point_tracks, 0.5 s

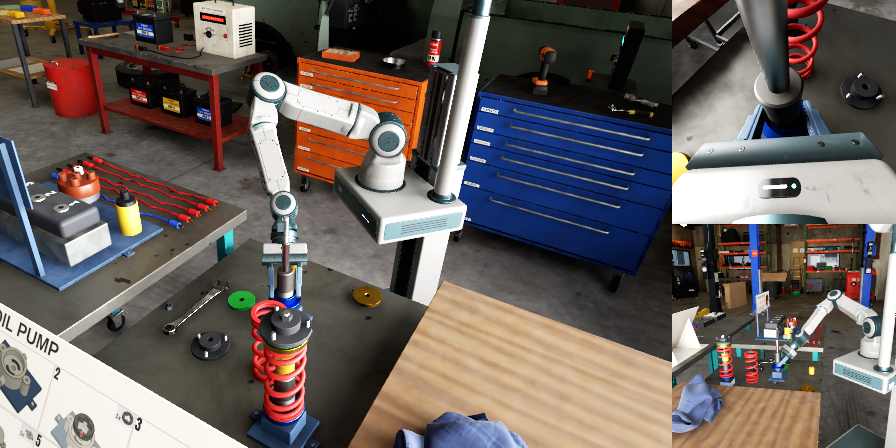R -125 169 1178, 4 95 -31, -99 0 -14, 54. Base. Camera 868, 7 -85 -52
0: (283.4, 244.6, 1.216)
1: (298.9, 291.3, 1.184)
2: (268.8, 291.9, 1.173)
base: (0.000, 0.000, 0.000)

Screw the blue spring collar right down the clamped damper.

0: (309.1, 249.1, 1.206)
1: (295.2, 296.9, 1.165)
2: (273.7, 284.7, 1.199)
base: (0.000, 0.000, 0.001)
